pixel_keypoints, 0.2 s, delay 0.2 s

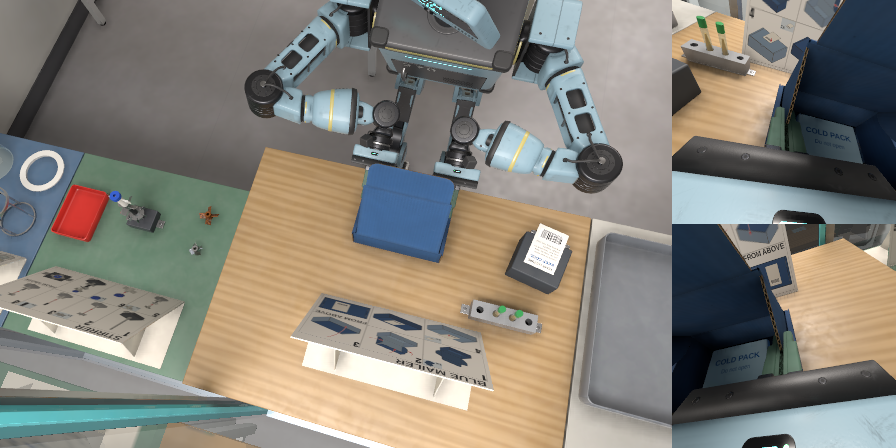R 79 -77 1324, -22 96 15, -95 -24 18, 2. L 282 -29 1294, -19 97 14, -97 -21 12, 2. Base. Camera 1337, -7 -33 -94

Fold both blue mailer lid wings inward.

R540388508532456506527454505 L620413506606481504611483505 B500500500
